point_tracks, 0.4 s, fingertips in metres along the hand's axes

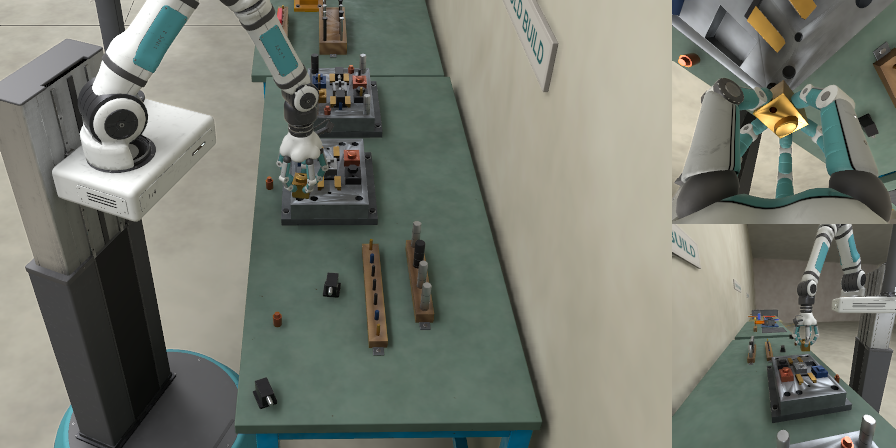R -86 -105 1961, -2 77 63, -14 62 -77, 46, tips 0 -35 145, 26 -9 145, 15 25 144, -15 25 144, -25 -8 145. Base. Camera 2164, 1 -77 -64
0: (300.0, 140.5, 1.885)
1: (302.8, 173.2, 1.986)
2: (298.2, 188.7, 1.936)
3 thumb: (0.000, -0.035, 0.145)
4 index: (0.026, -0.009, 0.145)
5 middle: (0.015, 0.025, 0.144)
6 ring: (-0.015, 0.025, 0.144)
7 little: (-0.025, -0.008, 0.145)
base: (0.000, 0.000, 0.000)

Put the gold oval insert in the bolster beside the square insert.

0: (303.2, 120.9, 1.954)
1: (303.9, 154.8, 2.050)
2: (303.5, 166.2, 2.011)
3 thumb: (0.000, -0.006, 0.130)
4 index: (-0.012, 0.004, 0.116)
5 middle: (0.011, -0.009, 0.126)
6 ring: (-0.012, -0.010, 0.126)
7 little: (0.014, 0.004, 0.115)
